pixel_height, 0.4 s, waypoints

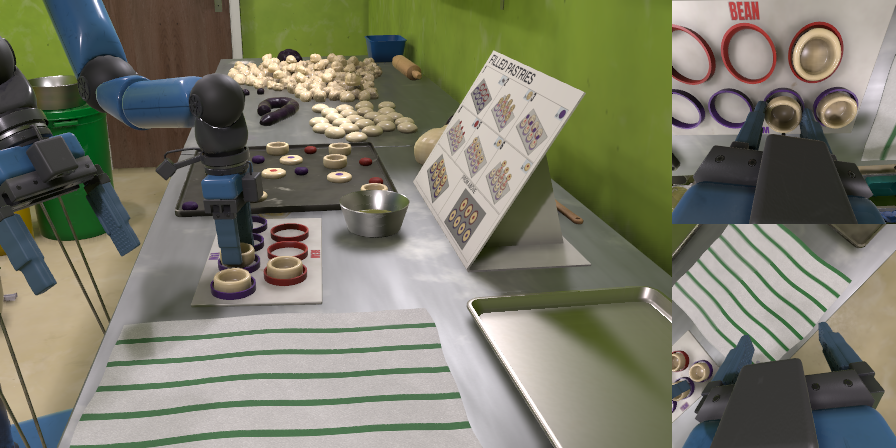R -253 285 635, 48 82 -30, -53 0 -85, 94. L -153 420 969, 7 100 -1, -18 0 -98, 51. Base. Camera 456, -1 37 93, 100 1 0

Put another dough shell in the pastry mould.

R085258171 L237250030500500500499 B500500500
